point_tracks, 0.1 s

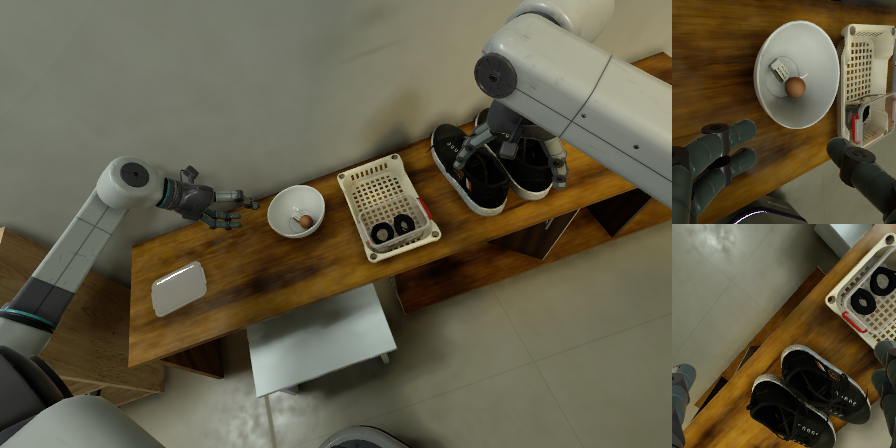R 273 -89 562, 20 50 84, -86 -32 39, 126, tips 0 -75 146, 12 74 147, -12 74 147. L -210 -22 791, 68 21 71, 71 -43 -55, 52, tips 0 41 146, 12 -28 147, -12 -28 147. Camera 782, -20 -50 -84
0: (526.9, 108.6, 0.461)
1: (558.4, 179.6, 0.534)
2: (461.2, 155.6, 0.591)
3: (0.000, -0.075, 0.146)
4: (0.012, 0.074, 0.147)
5: (-0.012, 0.074, 0.147)
10: (188.9, 198.9, 0.706)
11: (250.2, 205.6, 0.771)
12: (232.1, 219.9, 0.810)
13: (0.000, 0.041, 0.146)
14: (0.012, -0.028, 0.147)
15: (-0.012, -0.028, 0.147)

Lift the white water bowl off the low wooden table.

0: (527.0, 108.7, 0.461)
1: (558.4, 179.6, 0.534)
2: (461.2, 155.6, 0.591)
10: (193.2, 200.9, 0.746)
11: (251.0, 202.7, 0.807)
12: (239.9, 217.0, 0.840)
13: (0.000, 0.029, 0.146)
14: (0.012, -0.023, 0.147)
15: (-0.012, -0.023, 0.147)
